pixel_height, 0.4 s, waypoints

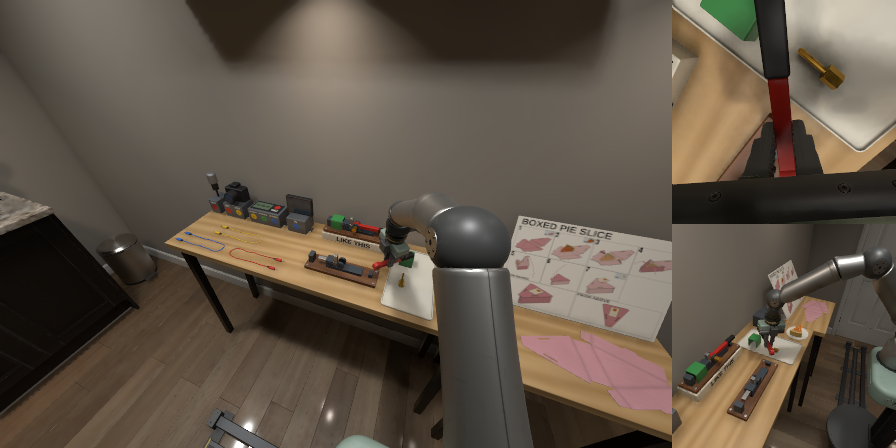R 191 598 568, -1 100 8, 36 8 -93, 15. Camera 688, 0 60 80, 100 0 0

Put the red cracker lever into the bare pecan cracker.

R362258089509564502492
